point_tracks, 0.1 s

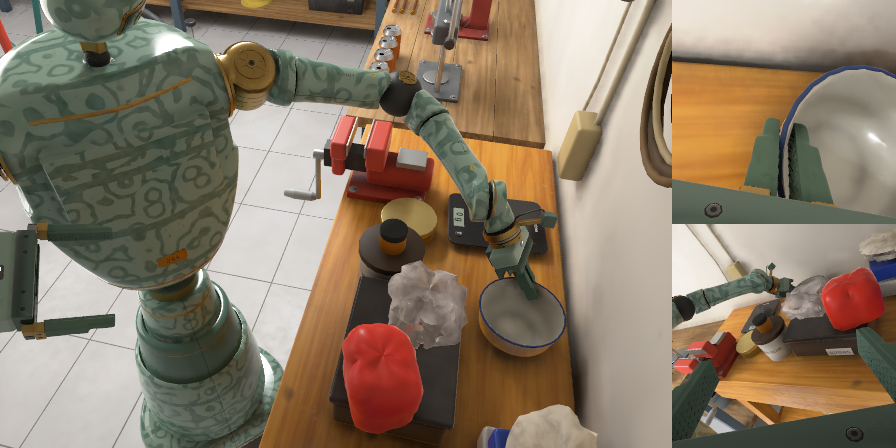R -291 64 651, 92 -3 40, 22 87 -45, 110. L 384 131 1019, 49 83 25, -46 49 -74, 9. Camera 878, 1 -70 -72
0: (-11.1, 281.0, 0.603)
1: (101.3, 229.0, 0.680)
2: (103.4, 323.8, 0.622)
10: (505.7, 239.3, 0.990)
11: (529.5, 294.3, 1.009)
12: (532.2, 285.6, 1.030)

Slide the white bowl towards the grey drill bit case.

0: (-11.4, 281.1, 0.603)
1: (101.1, 229.0, 0.680)
2: (103.2, 323.8, 0.622)
10: (508.6, 243.5, 0.974)
11: (532.1, 299.2, 0.994)
12: (534.5, 293.3, 1.008)
